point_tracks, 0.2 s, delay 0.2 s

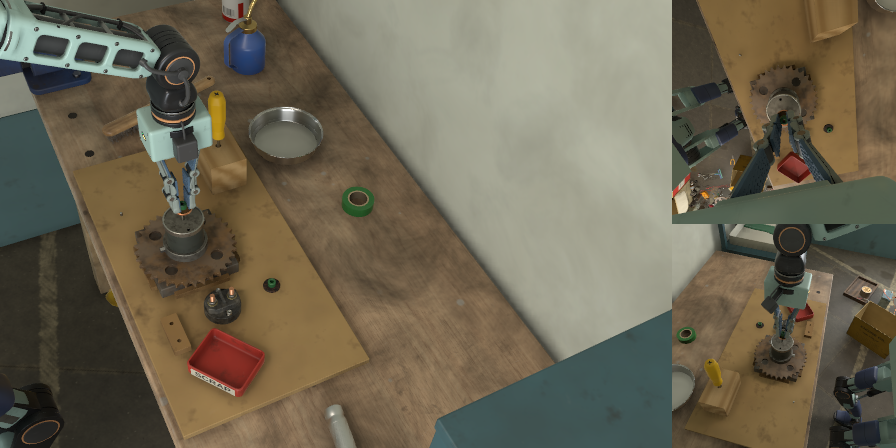R -250 -43 1274, -8 65 75, 88 -31 37, 12. Camera 1125, 8 -65 -76
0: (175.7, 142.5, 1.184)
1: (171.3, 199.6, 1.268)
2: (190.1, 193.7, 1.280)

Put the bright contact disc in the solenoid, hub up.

0: (175.5, 145.1, 1.189)
1: (174.4, 200.5, 1.275)
2: (186.3, 196.8, 1.283)
